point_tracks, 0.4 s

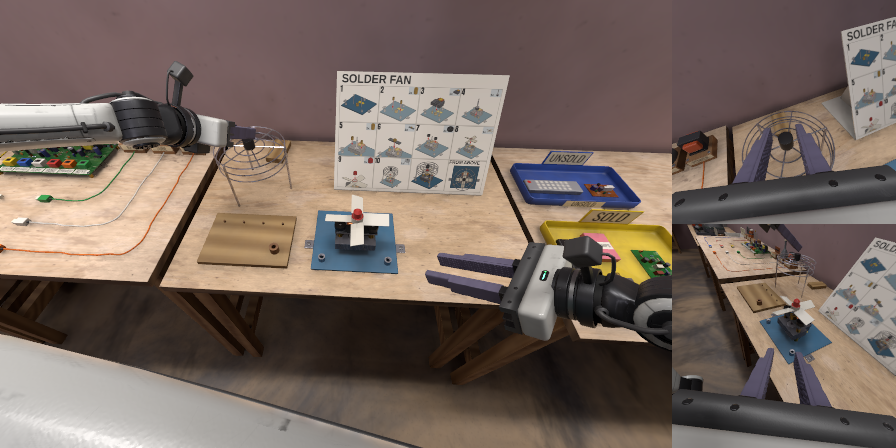R 181 78 479, -63 -5 77, 64 -60 48, 34. L -222 -217 645, 27 -26 93, 95 26 -20, 40. Base. Head 13 51. Camera 560, 0 -63 -78
0: (518.2, 282.7, 0.386)
1: (431.9, 278.7, 0.466)
2: (446.0, 257.4, 0.492)
10: (204.0, 127.4, 0.534)
11: (251.6, 132.8, 0.639)
12: (229.2, 128.0, 0.651)
base: (0.000, 0.000, 0.000)
head: (0.232, 0.895)

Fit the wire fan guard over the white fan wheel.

0: (518.0, 282.5, 0.386)
1: (431.7, 278.5, 0.466)
2: (445.9, 257.3, 0.492)
10: (212.6, 136.1, 0.561)
11: (256.8, 139.8, 0.666)
12: (235.3, 135.0, 0.678)
head: (0.230, 0.894)
